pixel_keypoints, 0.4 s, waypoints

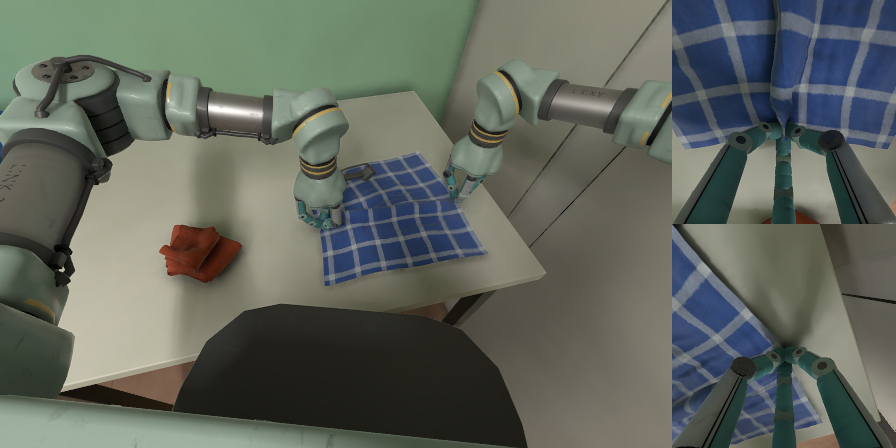R 268 -66 664, 0 60 80, 70 57 -42, 0, tips 0 -5 148, 5 4 148, -5 3 148. L -28 -5 620, 0 59 80, 70 57 -42, 0, tips 0 8 146, 7 -5 147, -5 -4 145. Base. Camera 1309, 0 -60 -80

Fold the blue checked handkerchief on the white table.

R643379478609434497637458464t500469500i527514499m476514499 L483434501495508487476485513t500472481i467520469m531519471 B500501500
